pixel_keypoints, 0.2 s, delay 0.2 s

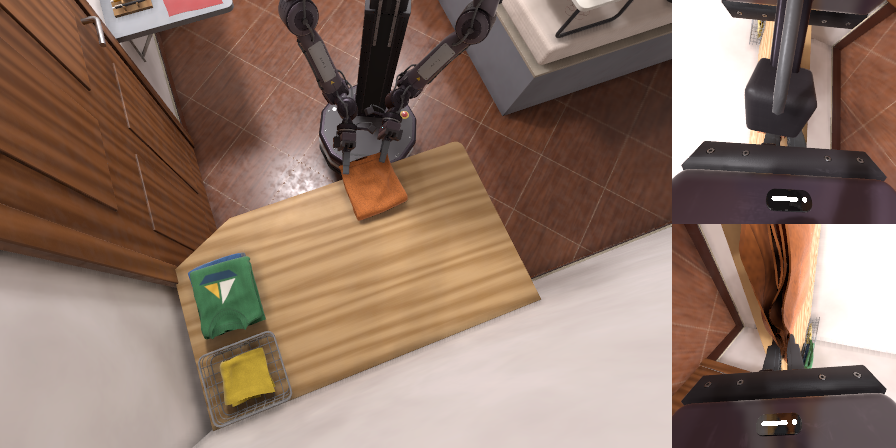R 33 -181 1225, -3 100 6, 13 6 -99, 7. L 158 -224 1238, -25 97 3, -12 -6 99, 8. Base. Camera 1159, 1 -26 -96

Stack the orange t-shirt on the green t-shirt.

R510361478509415474509414482 L554345479544397474546396482 B500500500
